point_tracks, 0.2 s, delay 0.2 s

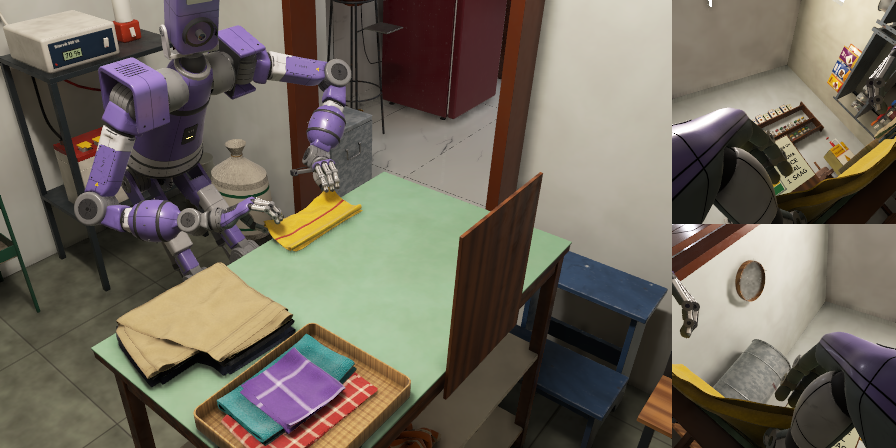R -163 -2 1730, 88 46 12, 45 -76 -46, 30, tips 16 27 123, 21 70 125, 4 72 125, -12 70 122. L -24 -90 1863, 26 84 -47, -2 49 87, 36, tips 15 -21 124, 21 -72 125, 4 -72 125, -12 -72 122. Base. Camera 1766, -2 -84 -54
0: (233.4, 201.6, 1.716)
1: (270.1, 229.3, 1.741)
2: (277.7, 215.1, 1.718)
3: (0.016, 0.027, 0.123)
4: (0.021, 0.070, 0.125)
5: (0.004, 0.072, 0.125)
6: (-0.012, 0.070, 0.122)
10: (316.2, 158.4, 1.919)
11: (326.7, 196.7, 1.887)
12: (326.8, 186.4, 1.838)
13: (0.015, -0.021, 0.124)
14: (0.021, -0.072, 0.125)
15: (0.004, -0.072, 0.125)
16: (-0.012, -0.072, 0.122)
base: (0.000, 0.000, 0.000)

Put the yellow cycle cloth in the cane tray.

0: (236.7, 200.3, 1.704)
1: (271.3, 230.0, 1.739)
2: (280.8, 216.1, 1.713)
3: (0.015, 0.023, 0.124)
4: (0.021, 0.071, 0.125)
5: (0.004, 0.070, 0.125)
6: (-0.012, 0.072, 0.122)
10: (319.8, 156.9, 1.906)
11: (328.4, 196.0, 1.878)
12: (329.5, 188.8, 1.838)
13: (0.015, -0.026, 0.124)
14: (0.021, -0.069, 0.125)
15: (0.004, -0.070, 0.125)
16: (-0.012, -0.069, 0.122)
